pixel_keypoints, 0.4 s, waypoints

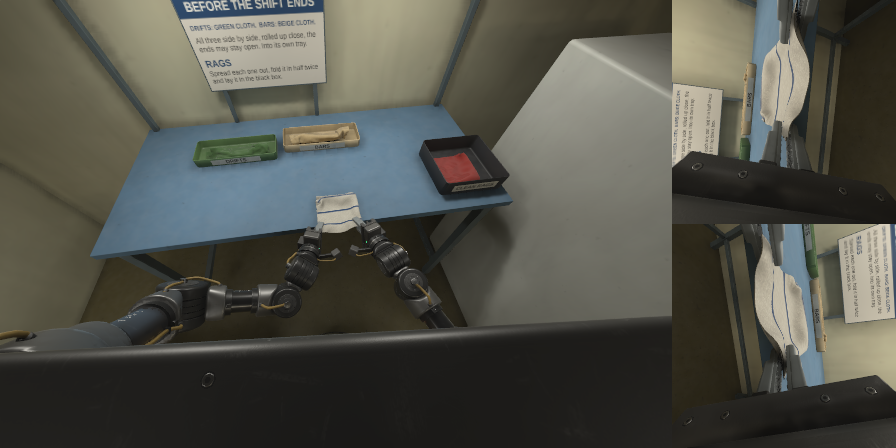R 72 -7 781, -42 -53 74, -14 -76 -63, 8. L -54 11 771, 19 -59 78, -7 79 61, 9. Base. Head -3 57. Camera 671, 0 -54 -84

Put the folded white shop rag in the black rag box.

R538528505520500500519494509 L474541505483508500484502508 B500500500
